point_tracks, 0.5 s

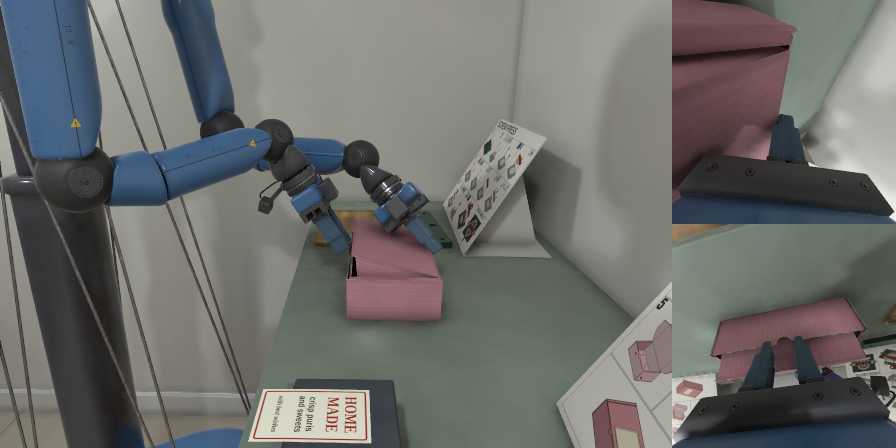R 9 33 887, 54 81 22, 8 -31 95, 30. L 185 42 896, 61 76 -20, 71 -64 -27, 0. Base. Camera 401, -1 -95 -31
0: (304.2, 187.7, 0.861)
1: (339.1, 245.5, 0.864)
2: (340.9, 236.3, 0.911)
10: (392.6, 197.5, 0.919)
11: (437.3, 242.1, 0.893)
12: (429.1, 248.8, 0.898)
base: (0.000, 0.000, 0.000)

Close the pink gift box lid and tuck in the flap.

0: (280.0, 178.4, 0.777)
1: (318.5, 242.6, 0.779)
2: (321.9, 232.7, 0.826)
10: (379.0, 212.2, 0.931)
11: (434.2, 240.7, 0.892)
12: (428.9, 249.5, 0.899)
